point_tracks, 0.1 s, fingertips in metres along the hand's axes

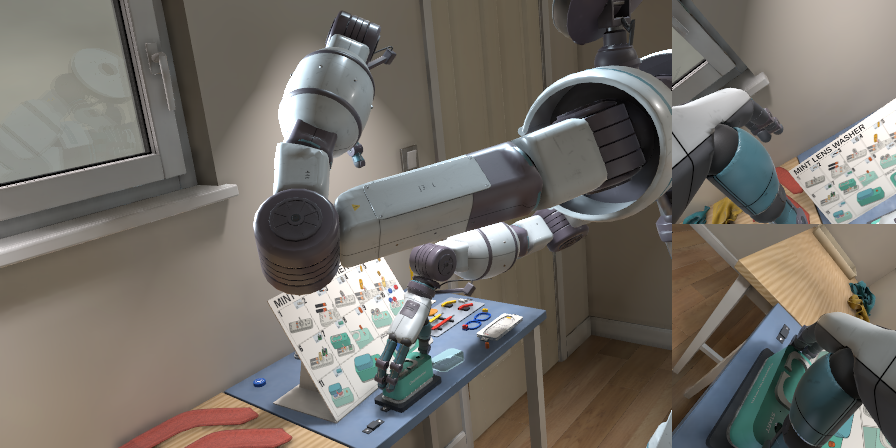R 161 329 1418, -2 93 37, -63 27 -72, 119, tips 21 -16 150, 30 136 150, 6 133 154. L -8 -131 1265, 14 96 24, 72 7 -69, 119, tips 22 14 152, 30 -130 154, 6 -130 154. Base. Camera 740, -14 -96 -24
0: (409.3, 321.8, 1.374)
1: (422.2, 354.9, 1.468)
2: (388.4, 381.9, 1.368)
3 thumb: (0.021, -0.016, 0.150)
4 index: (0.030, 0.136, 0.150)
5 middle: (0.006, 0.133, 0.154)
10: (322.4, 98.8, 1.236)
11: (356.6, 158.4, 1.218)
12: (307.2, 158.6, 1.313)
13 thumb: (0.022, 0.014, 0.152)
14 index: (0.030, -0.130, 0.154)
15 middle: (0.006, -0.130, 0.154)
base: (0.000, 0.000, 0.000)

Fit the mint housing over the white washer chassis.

0: (408.9, 323.1, 1.375)
1: (421.2, 356.5, 1.468)
2: (388.5, 382.6, 1.370)
3 thumb: (0.019, 0.007, 0.154)
4 index: (0.029, 0.108, 0.156)
5 middle: (0.007, 0.112, 0.156)
10: (322.4, 98.7, 1.236)
11: (356.6, 158.3, 1.217)
12: (307.2, 158.5, 1.313)
